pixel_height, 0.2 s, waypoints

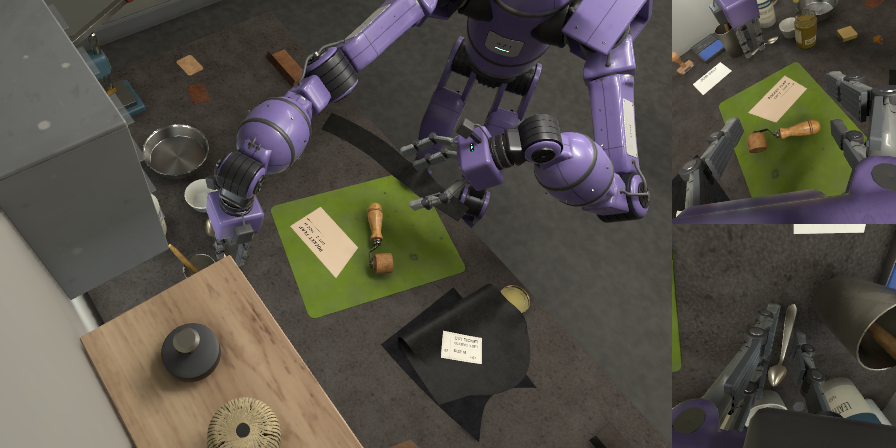R -143 1104 598, -16 98 -7, -90 -18 -40, 23. L 229 940 679, -79 61 2, 3 0 100, 100. Camera 1148, 7 85 52, 100 -8 0

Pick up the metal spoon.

R223248043500500500500 L414180209
